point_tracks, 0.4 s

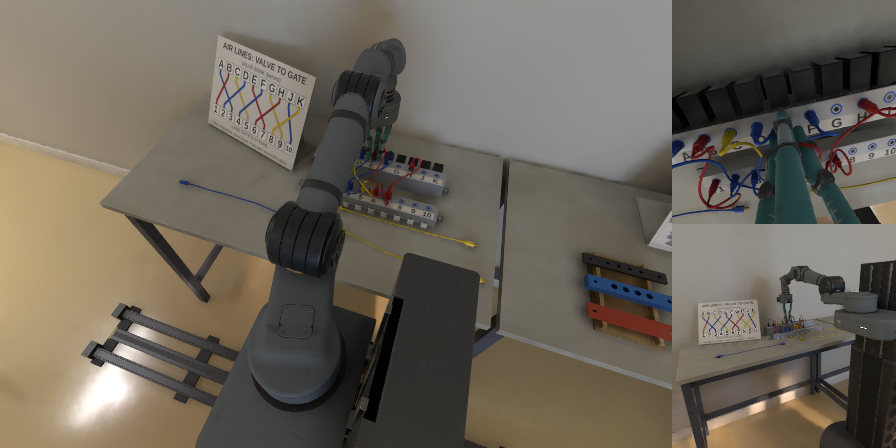R 121 -219 1017, 0 58 81, 98 -16 12, 21. Base. Camera 796, 0 -57 -82
0: (377.9, 120.3, 0.919)
1: (367.4, 153.5, 1.015)
2: (380.3, 151.6, 1.020)
base: (0.000, 0.000, 0.000)

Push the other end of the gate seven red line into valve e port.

0: (377.9, 120.0, 0.919)
1: (370.6, 152.8, 1.016)
2: (377.0, 151.9, 1.018)
